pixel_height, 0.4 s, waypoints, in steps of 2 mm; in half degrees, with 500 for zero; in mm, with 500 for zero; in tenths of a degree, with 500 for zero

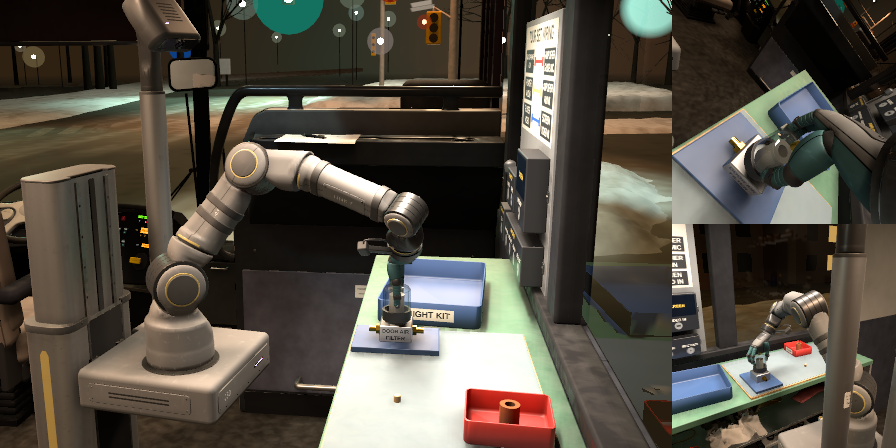R 117 455 1343, 0 100 0, 6 0 100, 49, tips 12 9 105, 18 71 106, 3 71 105. Base. Camera 1424, 0 22 97, 100 0 0

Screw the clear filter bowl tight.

R395296484500600500483t502519497i499486498m500490498 B500500500
